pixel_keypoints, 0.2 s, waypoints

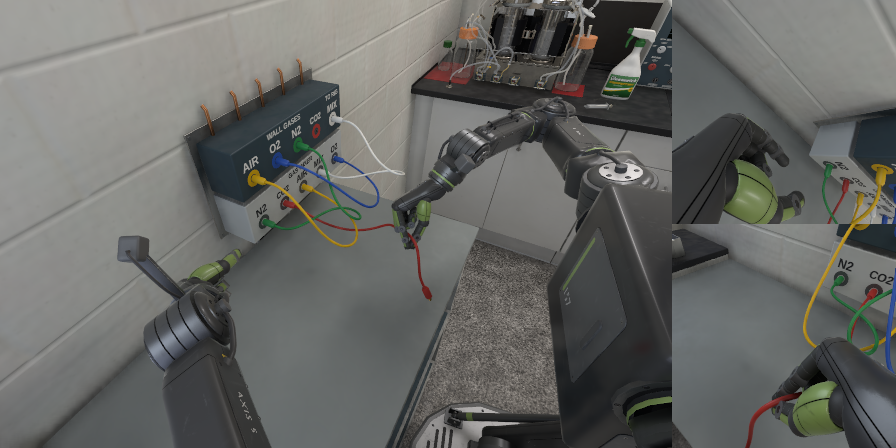R 155 41 731, -1 98 19, -98 -5 19, 0, tips 13 42 124, 17 50 125, 7 45 62, -10 43 56, -22 42 51. L -180 60 561, 29 -42 86, 77 -43 -47, 17, tips 15 -24 124, 15 -69 125, 7 -43 74, -10 -40 66, -21 -39 59. Base. Camera 694, -4 -75 -66

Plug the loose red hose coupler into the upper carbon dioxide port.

R575443501576528501567527501t505519492i504479490m500500501r500500500l501500500 L337624500395548500382560500t500500500i499500500m500500500r500500499l500500500 B500500500
